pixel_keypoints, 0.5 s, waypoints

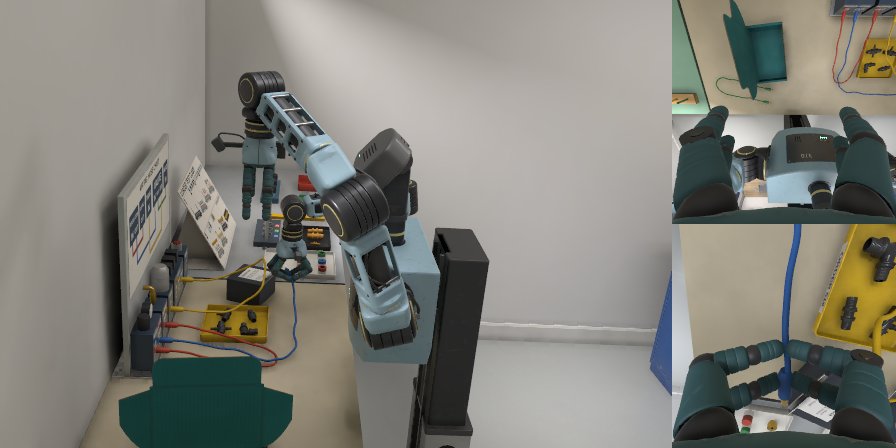R -133 164 2164, -6 93 35, -96 4 -29, 0, tips 19 -7 109, 19 9 109, -19 13 109, -19 -10 107. L -152 -43 1471, -6 93 35, -3 -36 93, 112, tips 19 66 131, 19 -66 131, -19 -66 131, -19 66 131. Base. Camera 1032, 6 -93 -35

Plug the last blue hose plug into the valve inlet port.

R403520489404577491400581486t500517482i500476472m500476472r500523475 L423377500423450500419483500 B500500500
